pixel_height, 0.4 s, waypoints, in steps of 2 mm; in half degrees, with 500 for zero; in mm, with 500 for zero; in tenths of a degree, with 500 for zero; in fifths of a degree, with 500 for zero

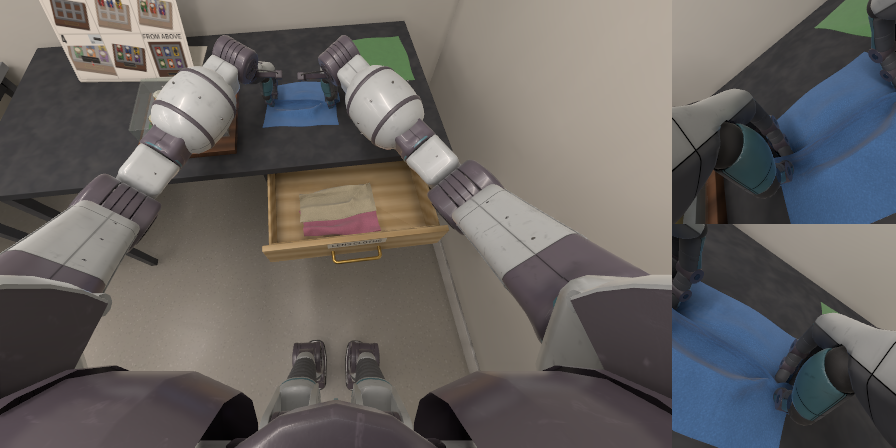R -18 662 747, 0 100 1, -7 -1 100, 7, tips 22 47 150, 30 74 153, 6 75 153. L -217 661 748, 1 100 0, -4 0 -100, 3, tips 23 -52 149, 30 -72 153, 6 -77 153. Base. Head 0 66. Camera 1522, 0 91 41, 100 0 0

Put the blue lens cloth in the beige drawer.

R330100430500500500493t501511497i499490497m500496499 L270100431500500500497t501491498i499508498m500506499 B500500500 E499500
